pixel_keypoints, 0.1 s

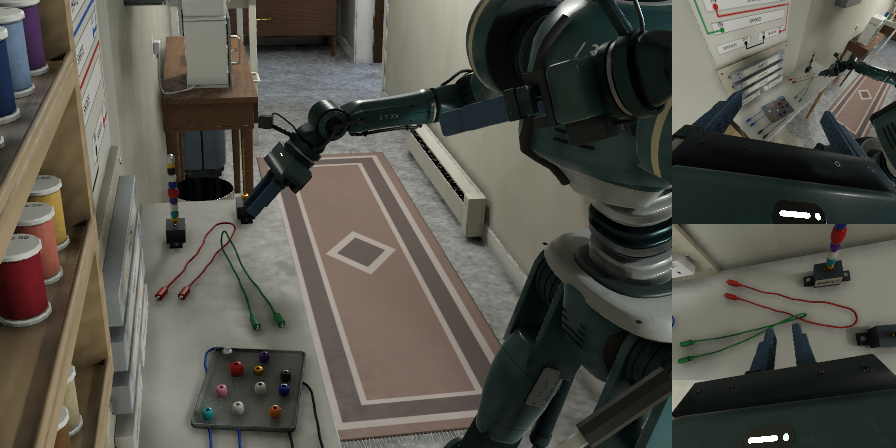R -152 -33 1510, -67 74 11, -30 -40 87, 24. L 144 -102 761, -68 12 72, 69 -22 69, 110. Base. Camera 719, 2 -90 -43

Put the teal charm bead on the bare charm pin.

R456410470417494464409481464 L773286500 B500500500
